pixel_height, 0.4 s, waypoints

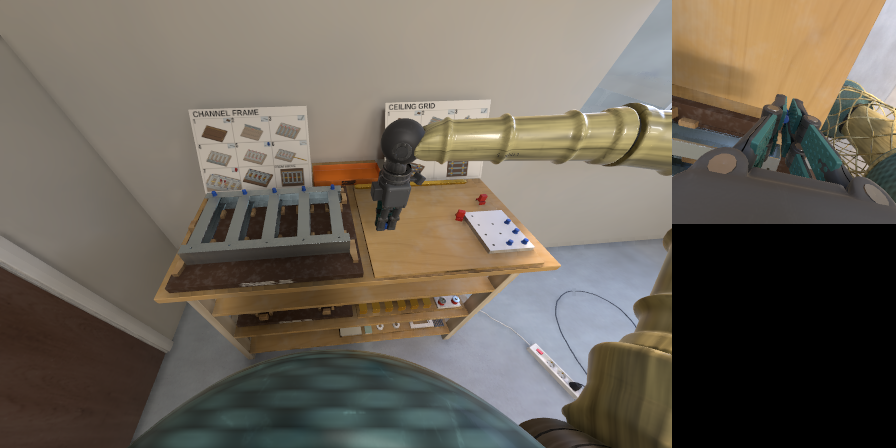R 135 437 430, 1 100 0, 9 0 -100, 6. Base. Head 0 46. Camera 554, 0 72 70, 100 0 0

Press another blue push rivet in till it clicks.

R327225119500500501494 B500500500
